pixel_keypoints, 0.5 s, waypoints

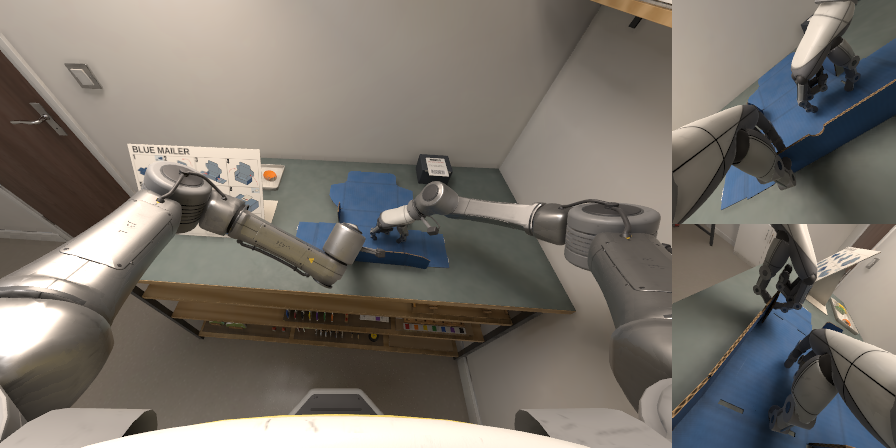R 174 54 846, 0 64 77, -98 -15 13, 42, tips 12 11 131, 16 91 132, 7 47 80, -11 44 71. L 42 87 780, 0 63 78, -6 77 -63, 0, tips 18 -40 121, 19 -61 122, 7 -47 69, -11 -45 62. Base. Head 0 50. Camera 702, 0 -64 -77

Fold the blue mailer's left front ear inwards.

R555493515560529512538525514t500499500i500504501m500500500r500499499 L514506502512545501512537501t500493498i501506498m500499499r500499499 B500500500
